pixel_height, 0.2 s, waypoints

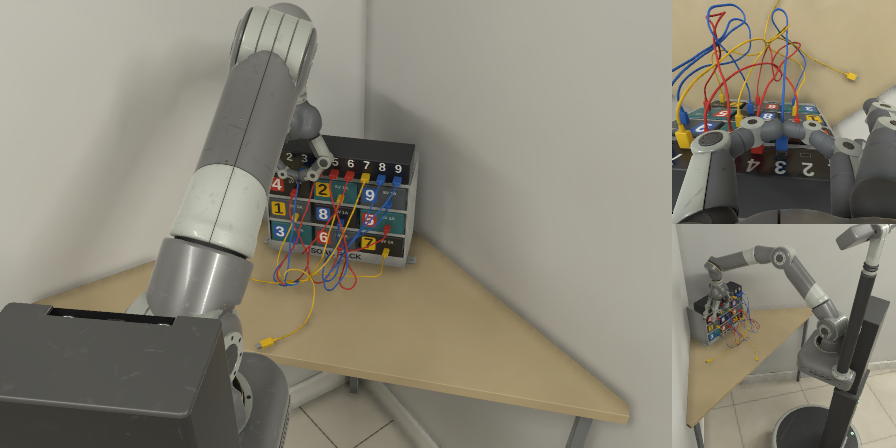R -83 712 1151, 4 100 -8, -97 5 23, 0, tips 0 -12 158, 30 106 170, 0 6 161, -30 110 169. Base. Camera 955, 0 59 81, 100 1 0

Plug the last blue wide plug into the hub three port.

R298176243501498499500t500509494i500498501m500485490r500499500 B500500500
